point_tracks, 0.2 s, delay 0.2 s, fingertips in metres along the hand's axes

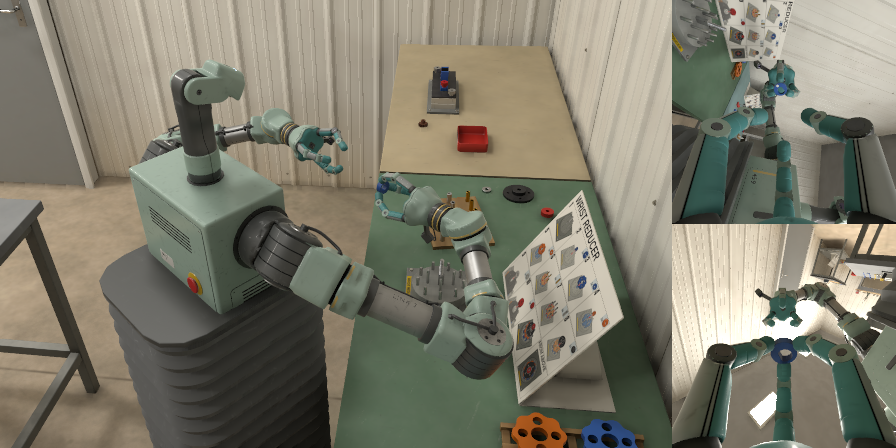R 113 -81 1477, -67 -41 62, -72 14 -68, 26, tips 0 -21 146, 18 10 146, -19 11 146. L -1 -160 1576, 67 42 -61, 53 -85 0, 44, tips 0 31 147, 26 -15 147, -26 -15 147. Base. Camera 1965, -4 -81 -59
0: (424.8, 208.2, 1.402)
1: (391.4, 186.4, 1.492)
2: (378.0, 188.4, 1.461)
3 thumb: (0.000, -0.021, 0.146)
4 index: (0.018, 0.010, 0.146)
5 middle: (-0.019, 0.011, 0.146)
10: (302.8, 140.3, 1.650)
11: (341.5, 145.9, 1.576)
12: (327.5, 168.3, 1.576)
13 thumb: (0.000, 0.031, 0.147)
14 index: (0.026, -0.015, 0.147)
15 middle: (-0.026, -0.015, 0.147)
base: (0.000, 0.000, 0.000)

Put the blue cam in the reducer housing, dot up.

0: (405.9, 194.4, 1.433)
1: (372.1, 173.9, 1.517)
2: (363.1, 175.1, 1.496)
3 thumb: (0.000, -0.012, 0.143)
4 index: (0.008, 0.004, 0.141)
5 middle: (-0.008, 0.004, 0.141)
10: (302.7, 140.2, 1.651)
11: (341.4, 145.7, 1.577)
12: (327.4, 168.3, 1.577)
